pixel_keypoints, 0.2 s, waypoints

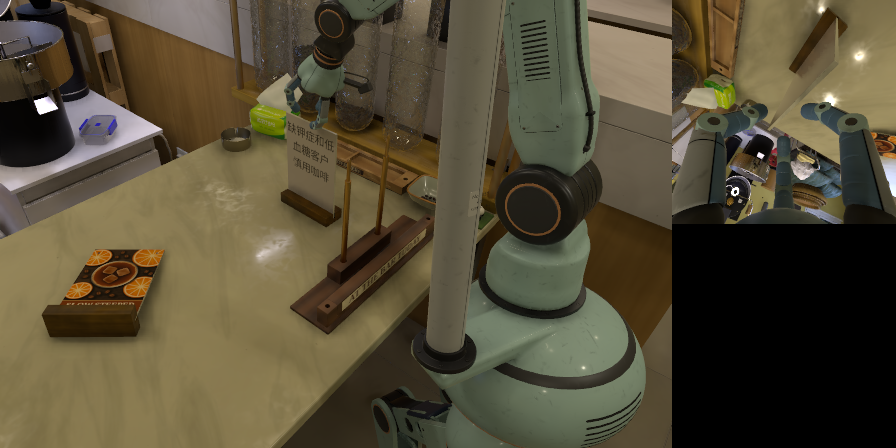R -55 -241 1074, -26 48 84, -65 55 -52, 44, tips 0 -30 147, 26 15 147, -26 14 146. Base. Camera 749, 3 -78 -63

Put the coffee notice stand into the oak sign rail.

R487271501484322503462343500i500500500m500500500 B500500500
